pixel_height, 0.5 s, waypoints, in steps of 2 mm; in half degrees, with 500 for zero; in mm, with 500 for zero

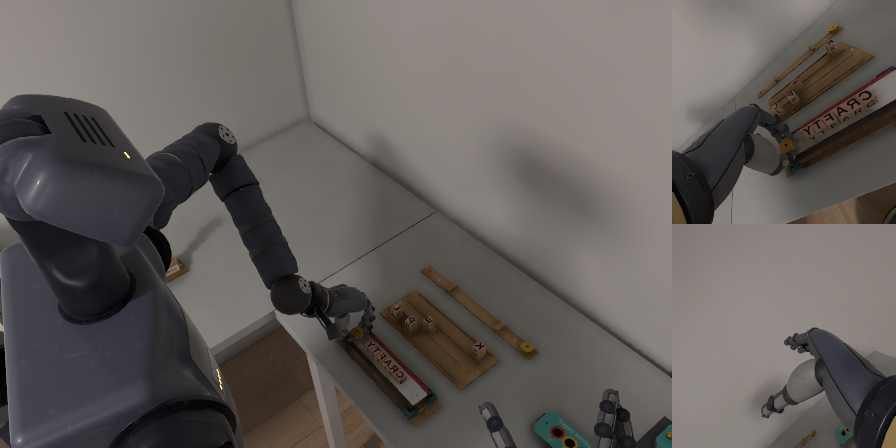R 146 573 332, 9 -3 100, 98 -20 -9, 96, tips 15 -12 123, 21 106 124, 4 106 125, -13 107 122, -28 104 102. L -76 1012 787, 4 100 3, -81 5 -58, 17, tips 16 -31 124, 24 -63 126, 6 -64 125, -10 -40 59, -21 -40 54. Camera 1878, -8 67 74, 99 12 0

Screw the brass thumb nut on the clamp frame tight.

R548408653500500500500 L357329433500623500485t499490497i499505498m499503499r500499497l500499498
